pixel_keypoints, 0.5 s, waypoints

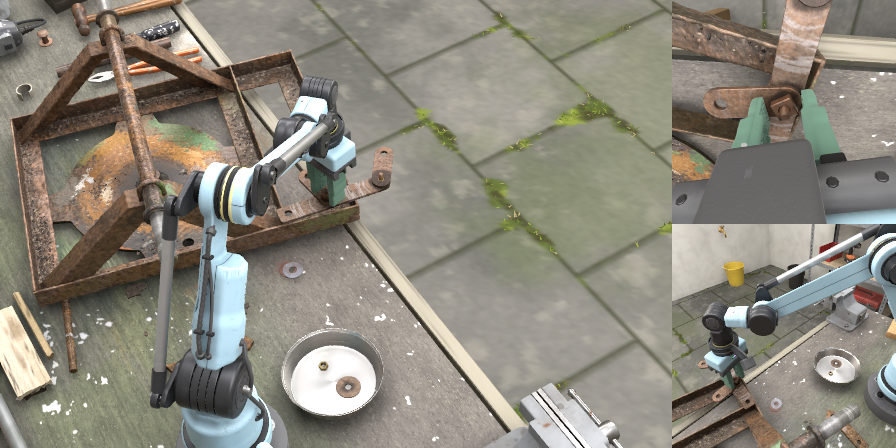R -14 -56 1645, 6 64 76, 70 52 -49, 32. Camera 1299, -6 -64 -76

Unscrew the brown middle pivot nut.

R486371500497431501484465498
